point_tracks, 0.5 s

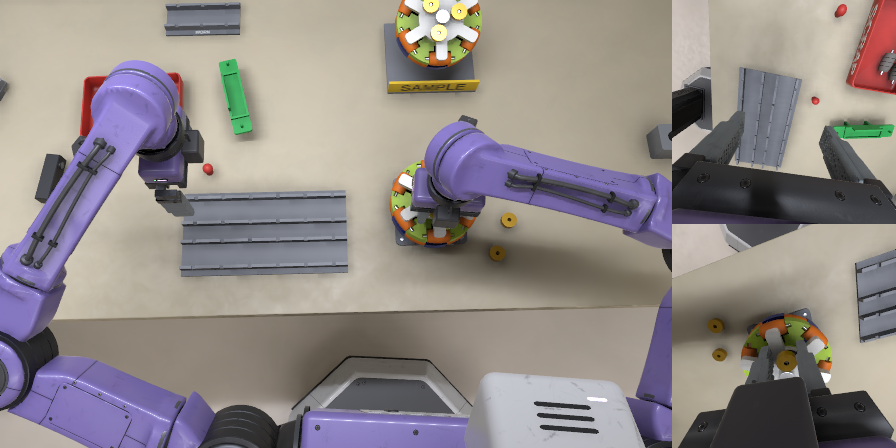R 154 -15 907, 0 29 96, -100 -9 3, 32. L -216 -69 840, 0 29 96, -3 -96 29, 94. Base. Camera 963, 0 -29 -96
0: (449.5, 185.7, 0.792)
1: (451.8, 214.7, 0.906)
2: (418.2, 211.6, 0.908)
10: (158.8, 138.6, 0.725)
11: (184.7, 137.7, 0.857)
12: (181.2, 212.6, 0.824)
base: (0.000, 0.000, 0.000)

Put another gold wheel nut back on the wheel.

0: (453.5, 185.3, 0.793)
1: (449.7, 206.6, 0.911)
2: (427.2, 218.6, 0.905)
10: (158.9, 138.7, 0.725)
11: (184.7, 137.8, 0.856)
12: (181.3, 212.7, 0.823)
